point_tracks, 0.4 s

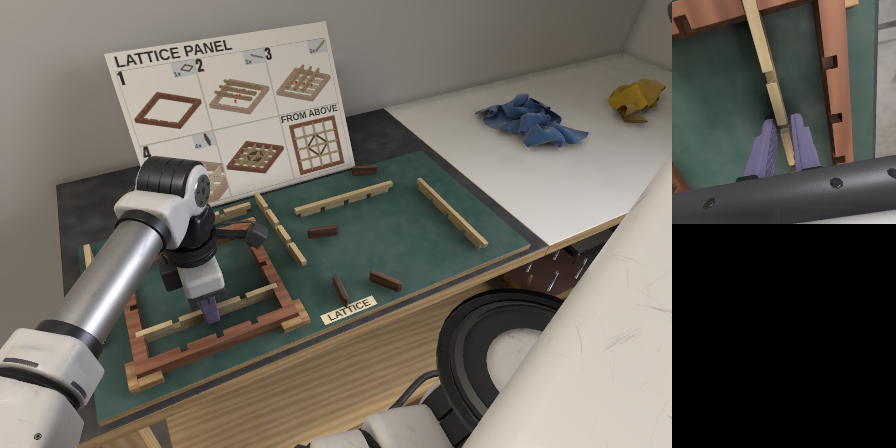R -187 125 657, -1 75 67, 45 60 -66, 16. Camera 567, 2 -74 -67
0: (191.5, 250.3, 0.577)
1: (204.7, 299.1, 0.669)
2: (211.2, 317.0, 0.645)

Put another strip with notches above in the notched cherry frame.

0: (194.8, 228.3, 0.569)
1: (205.5, 279.9, 0.662)
2: (216.6, 298.9, 0.636)
